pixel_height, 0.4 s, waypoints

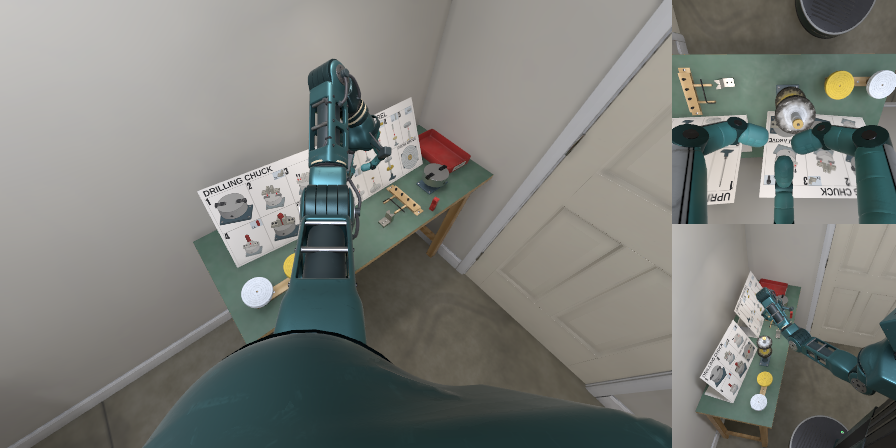R 46 520 541, -4 100 -4, -99 -5 -11, 23, tips 0 -26 137, 15 8 132, -15 8 132. Base. Head -18 55. Camera 913, 0 81 58, 100 0 0

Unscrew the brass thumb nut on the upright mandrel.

R331160413505470496511t500501499i508504504m492504504
